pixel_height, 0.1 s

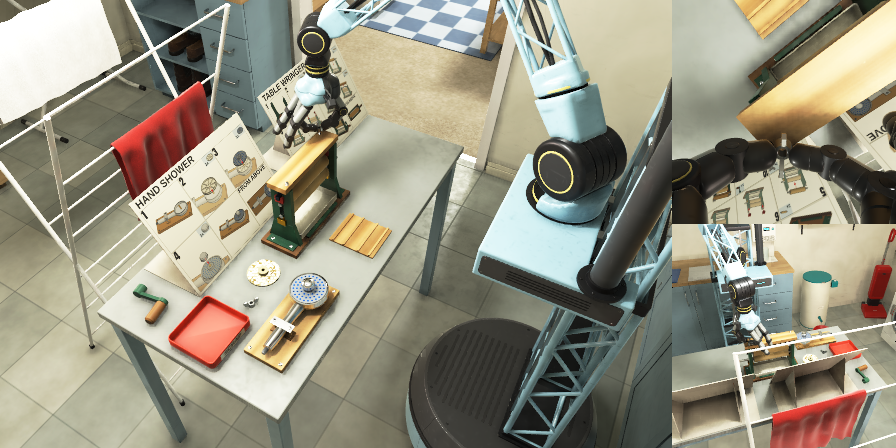R -49 916 1232, 0 100 0, -94 0 -34, 10, tips 0 -19 158, 30 100 174, 0 14 159, -30 111 168. Camera 1160, 0 73 69, 100 0 0

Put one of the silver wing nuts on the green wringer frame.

R318129238500500500490t500503499m500495498r500500500
